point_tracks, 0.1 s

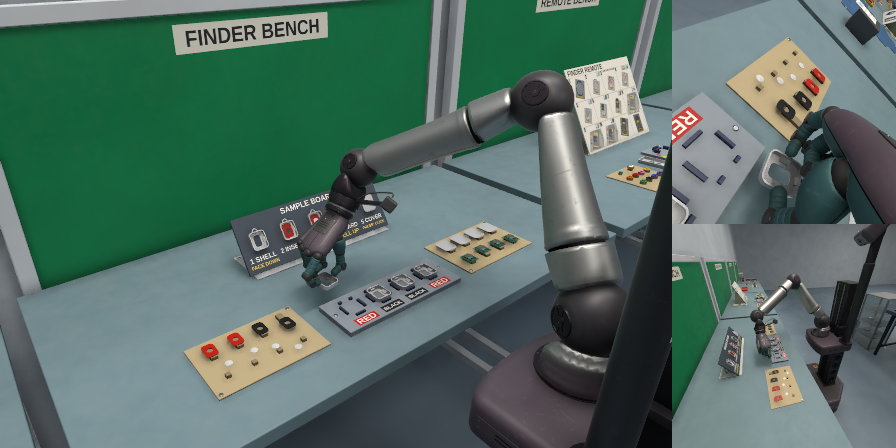R -21 116 1047, 1 89 46, -70 33 -63, 19, tips 17 22 107, 17 70 108, 6 44 64, -10 41 58, -22 42 52. Base. Camera 625, -1 -89 -46
0: (323.3, 227.7, 0.992)
1: (331.2, 277.0, 1.060)
2: (317.2, 284.9, 1.035)
3: (0.017, 0.022, 0.107)
4: (0.017, 0.070, 0.108)
5: (0.006, 0.044, 0.064)
6: (-0.010, 0.041, 0.058)
7: (-0.022, 0.042, 0.052)
base: (0.000, 0.000, 0.000)

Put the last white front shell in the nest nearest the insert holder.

0: (346.4, 238.8, 0.963)
1: (351.3, 290.6, 1.025)
2: (341.7, 295.4, 1.011)
3: (0.017, 0.025, 0.105)
4: (0.018, 0.066, 0.107)
5: (0.006, 0.045, 0.065)
6: (-0.010, 0.043, 0.057)
7: (-0.021, 0.041, 0.052)
